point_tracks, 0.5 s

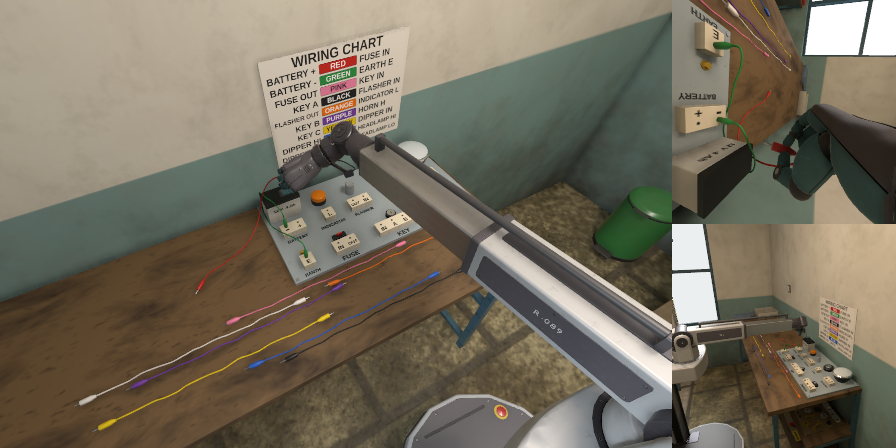R -147 -110 961, -62 12 78, -54 66 -53, 0, tips 16 37 104, 19 58 104, 7 32 70, -8 29 64, -17 31 56. Base. Camera 841, -3 -65 -76
0: (306.8, 174.7, 0.868)
1: (285.8, 182.5, 0.966)
2: (281.5, 186.6, 0.955)
3: (0.016, 0.037, 0.104)
4: (0.019, 0.058, 0.104)
5: (0.007, 0.032, 0.070)
6: (-0.008, 0.029, 0.064)
7: (-0.017, 0.031, 0.056)
base: (0.000, 0.000, 0.000)

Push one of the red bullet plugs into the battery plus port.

0: (308.8, 188.8, 0.906)
1: (288.3, 194.8, 1.004)
2: (284.2, 198.9, 0.994)
3: (0.016, 0.041, 0.102)
4: (0.021, 0.052, 0.100)
6: (-0.008, 0.029, 0.063)
7: (-0.016, 0.031, 0.057)
